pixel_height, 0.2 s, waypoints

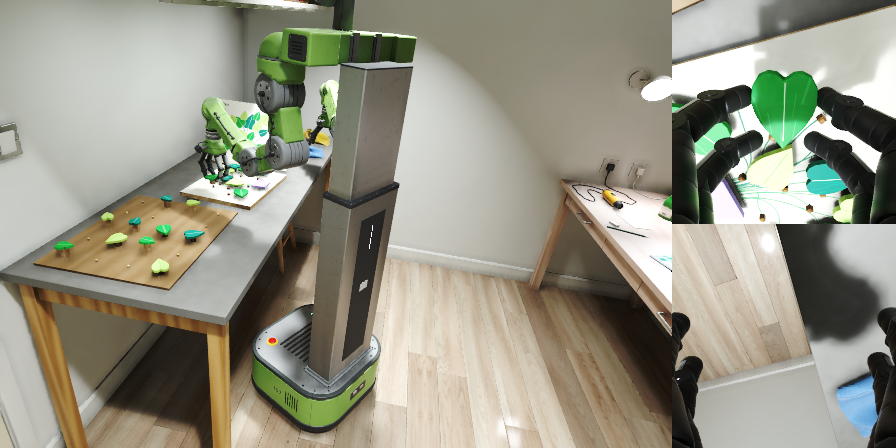R 5 579 1939, 0 100 0, -90 0 43, 126, tips 18 -74 147, 18 74 147, -18 74 147, -18 -74 147. L -411 620 1534, -1 100 -1, -86 0 51, 42, tips 18 29 146, 18 -29 147, -18 -24 145, -18 24 146. Base. Camera 714, 5 45 89, 100 -10 0

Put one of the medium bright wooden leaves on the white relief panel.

R324144135500500500500 L225171094501493500485t500497499i500505499m500500500r500500500 B500500500
